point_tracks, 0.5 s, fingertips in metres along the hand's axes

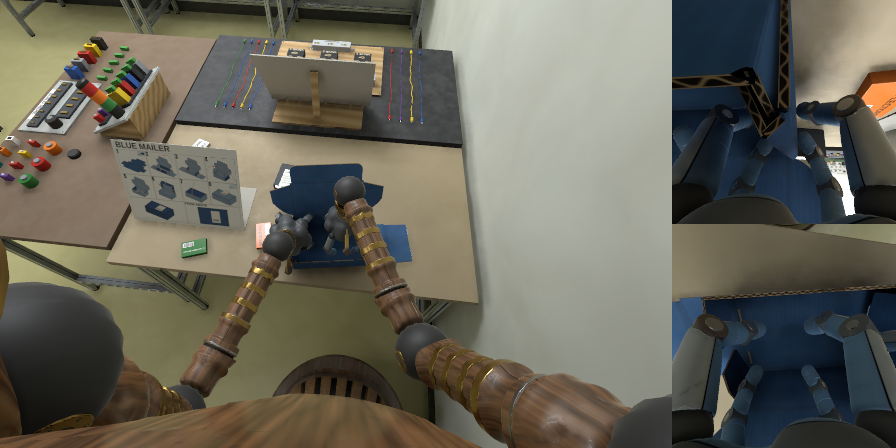R 27 55 1067, -3 49 87, -70 -63 34, 80, tips 0 -46 179, 50 -1 180, -1 54 181, -60 -1 183. L -137 16 1108, 6 -16 99, -73 67 15, 47, tips 0 36 178, 28 -11 176, 0 -31 178, -34 6 178. Base. Camera 1018, 0 -50 -87
0: (345.0, 221.6, 0.963)
1: (353.8, 248.9, 1.050)
2: (332.7, 229.9, 1.084)
3 thumb: (0.000, -0.046, 0.179)
4 index: (0.050, -0.001, 0.180)
5 middle: (-0.001, 0.054, 0.181)
6 ring: (-0.060, -0.001, 0.183)
10: (289.5, 233.9, 0.990)
11: (289.5, 233.8, 1.113)
12: (303.1, 221.1, 1.103)
13 thumb: (0.000, 0.036, 0.178)
14 index: (0.028, -0.011, 0.176)
15 middle: (0.000, -0.031, 0.178)
16 ring: (-0.034, 0.006, 0.178)
base: (0.000, 0.000, 0.000)

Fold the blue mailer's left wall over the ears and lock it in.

0: (362.3, 216.0, 0.936)
1: (357.7, 244.6, 1.027)
2: (338.3, 223.5, 1.042)
4 index: (0.047, 0.000, 0.179)
5 middle: (0.000, 0.048, 0.179)
6 ring: (-0.047, 0.000, 0.179)
10: (289.9, 234.2, 0.990)
11: (288.9, 234.8, 1.114)
12: (304.0, 220.7, 1.103)
13 thumb: (0.000, 0.037, 0.179)
14 index: (0.044, 0.006, 0.180)
15 middle: (0.000, -0.037, 0.179)
16 ring: (-0.040, -0.004, 0.180)
base: (0.000, 0.000, -0.001)
